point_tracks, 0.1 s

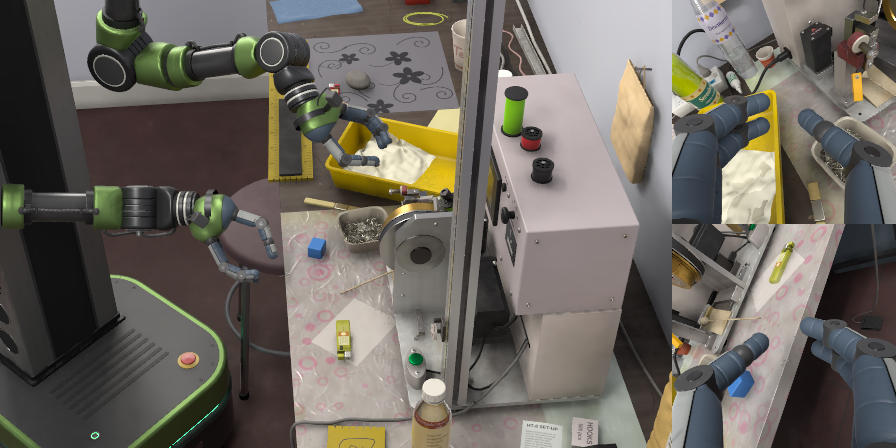R -127 64 1911, 75 65 -12, -64 76 6, 32, tips 0 -22 146, 12 22 147, -12 32 147. L 71 -130 1962, 86 49 13, -42 83 -37, 24, tips 0 21 146, 12 -20 147, -12 -20 146. Camera 1362, -1 -75 -66
0: (208.8, 214.8, 1.926)
1: (270.5, 248.7, 1.909)
2: (251.0, 271.8, 1.912)
3: (0.000, -0.022, 0.146)
4: (0.012, 0.022, 0.147)
5: (-0.012, 0.032, 0.147)
10: (316.1, 114.1, 1.946)
11: (370.2, 158.8, 1.954)
12: (380.3, 138.5, 1.970)
13: (0.000, 0.021, 0.146)
14: (0.012, -0.020, 0.147)
15: (-0.012, -0.020, 0.146)

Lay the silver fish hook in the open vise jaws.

0: (216.7, 214.1, 1.939)
1: (271.9, 254.5, 1.914)
2: (254.8, 271.7, 1.916)
3: (0.000, -0.016, 0.146)
4: (0.012, 0.017, 0.147)
5: (-0.012, 0.026, 0.147)
10: (316.2, 114.1, 1.946)
11: (370.2, 158.9, 1.954)
12: (380.4, 138.4, 1.971)
13: (0.000, 0.022, 0.146)
